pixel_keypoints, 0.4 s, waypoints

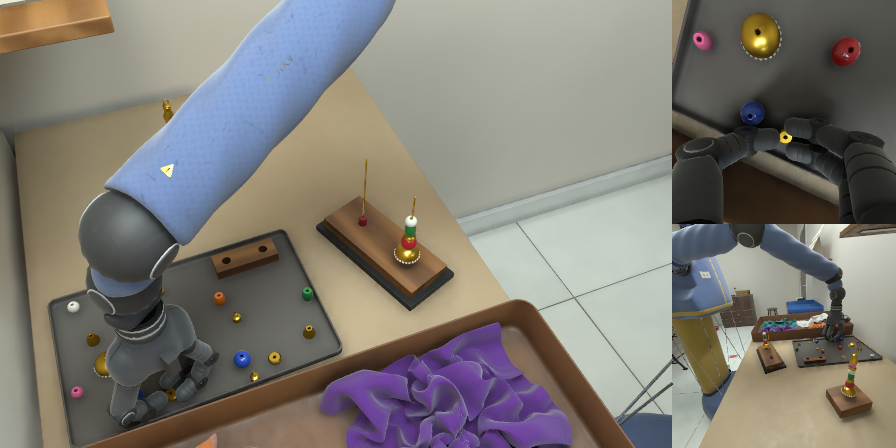R -225 233 876, -1 67 74, 68 -54 50, 5, tips 0 -16 159, 15 10 160, -15 13 160. Base. Camera 820, 1 -66 -75

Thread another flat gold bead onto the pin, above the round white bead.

R314664472326745476338730473t500503499i500500499m500498499 B500500500
